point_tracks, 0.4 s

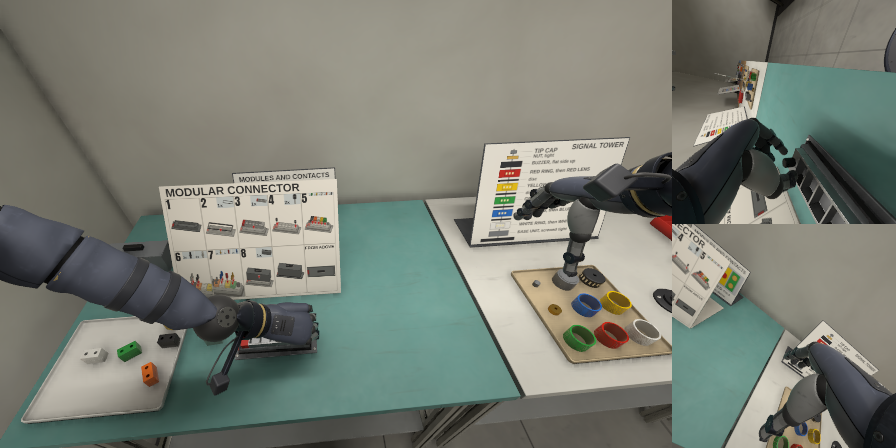R 326 22 444, 0 73 68, -10 -68 73, 96, tips 15 -12 123, 21 106 124, 4 106 125, -13 107 122, -28 104 102. L -74 232 630, 10 27 96, -98 -12 14, 15, tips 16 -26 124, 15 -68 125, 7 -43 71, -10 -41 64, -21 -40 58. Base. Head -6 43. Camera 655, 0 -73 -68
0: (590.8, 171.5, 0.362)
1: (569.9, 266.5, 0.401)
2: (522.1, 213.1, 0.486)
3: (0.015, -0.012, 0.123)
4: (0.021, 0.106, 0.124)
5: (0.004, 0.106, 0.125)
6: (-0.013, 0.107, 0.122)
7: (-0.028, 0.104, 0.102)
10: (287.6, 333.3, 0.515)
11: (294.3, 326.3, 0.633)
12: (309.5, 329.1, 0.628)
13: (0.016, -0.026, 0.124)
14: (0.015, -0.068, 0.125)
15: (0.007, -0.043, 0.071)
16: (-0.010, -0.041, 0.064)
17: (-0.021, -0.040, 0.058)
base: (0.000, 0.000, 0.000)
head: (-0.102, 0.748)

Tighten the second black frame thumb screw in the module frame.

0: (589.9, 171.1, 0.361)
1: (569.1, 266.3, 0.401)
2: (521.4, 212.8, 0.485)
10: (287.9, 333.0, 0.515)
11: (293.6, 326.1, 0.632)
12: (308.8, 328.4, 0.628)
13: (0.016, -0.025, 0.124)
15: (0.007, -0.043, 0.074)
16: (-0.010, -0.041, 0.065)
17: (-0.021, -0.039, 0.060)
base: (0.000, 0.000, 0.001)
